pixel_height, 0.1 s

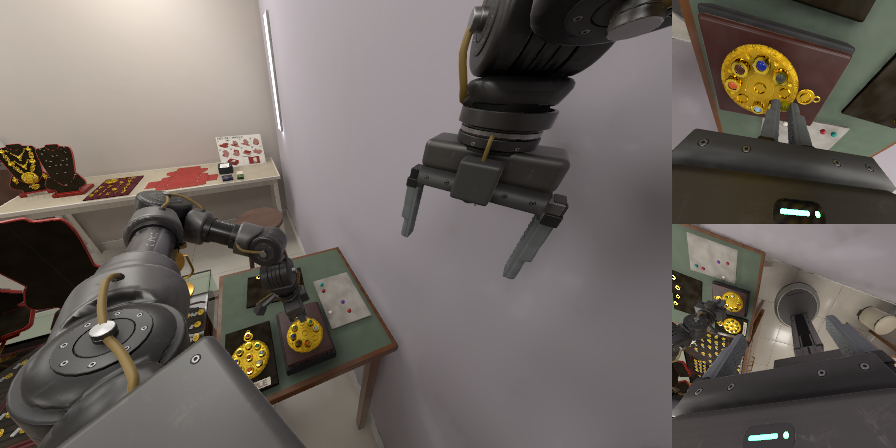R 147 176 216, 0 100 0, 78 0 -62, 110. L -106 629 417, 19 98 8, -36 0 93, 12. Base. Camera 715, 0 56 83, 100 0 0

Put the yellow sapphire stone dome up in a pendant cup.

R454243538 L300316083500500500488 B500500500
